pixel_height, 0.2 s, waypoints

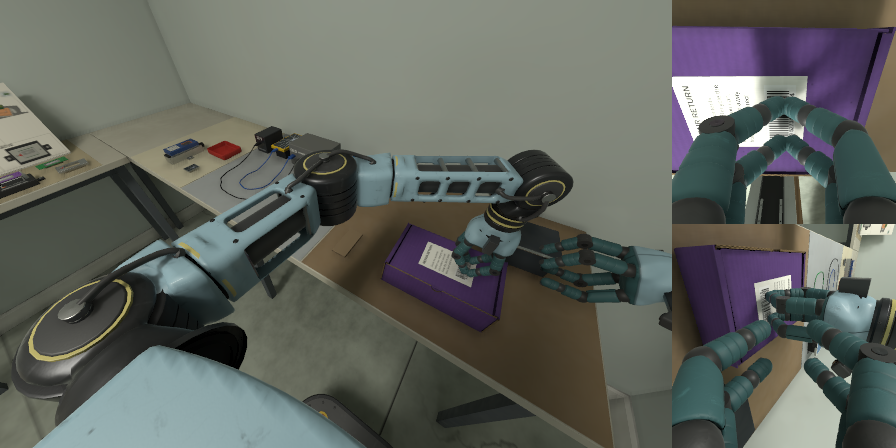R 379 338 221, -73 50 47, -42 -87 27, 27, tips 19 -18 132, 19 26 132, -19 26 131, -19 -19 132. L 290 413 280, 0 100 0, 84 0 -54, 0, tips 18 6 131, 19 -5 131, -19 -4 130, -19 8 130. Base. Camera 510, 0 72 70, 100 0 0

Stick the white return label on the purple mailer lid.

R552266176500500500518t500488500i500505500m500505500r500488500 L464245145500500500536t500521501i500476500m500474501r500522501 B500500500
